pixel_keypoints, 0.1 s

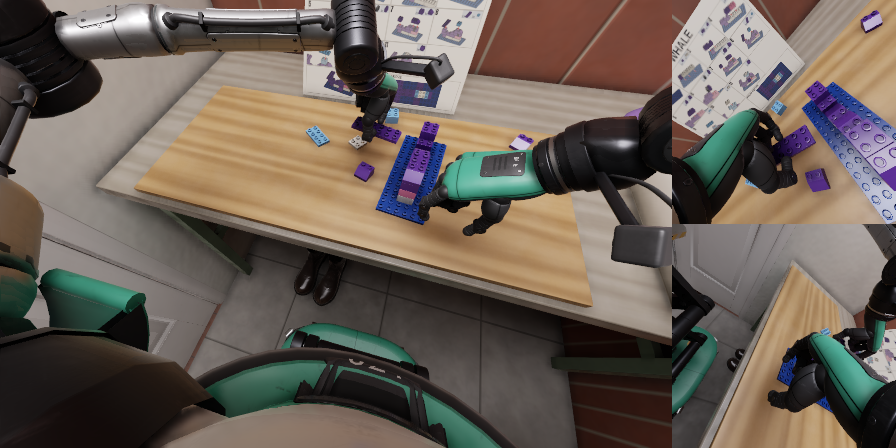R 171 -3 364, 4 47 88, -92 -33 22, 33, tips 15 14 125, 15 80 125, 6 43 74, -10 40 66, -21 39 60. L 78 -186 476, -2 52 85, -46 75 -47, 16, tips 17 -26 106, 17 -68 108, 6 -45 64, -10 -43 57, -21 -41 52. Base. Camera 419, -4 -48 -87

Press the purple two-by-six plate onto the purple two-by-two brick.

R649417505628505502590487505i500501500m500500500r500500499l500500500 L582250494562356503566347488t500492497i501507498m500500499r500500499l500500500 B500500500
